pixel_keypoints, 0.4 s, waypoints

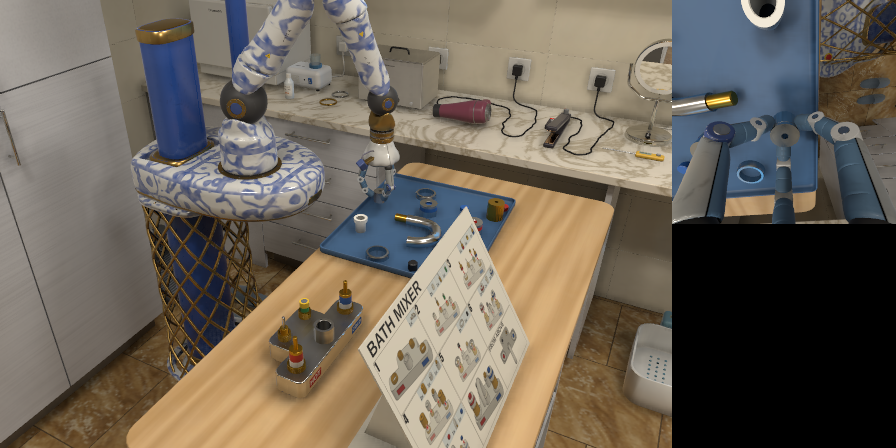R 115 -81 1593, 1 86 52, -42 -47 78, 27, tips 0 -20 145, 19 11 146, -20 11 146. Base. Camera 810, -2 -86 -52

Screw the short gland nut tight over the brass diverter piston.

R533393442534464448530455442t500524487i469482478m531483479 B500500500
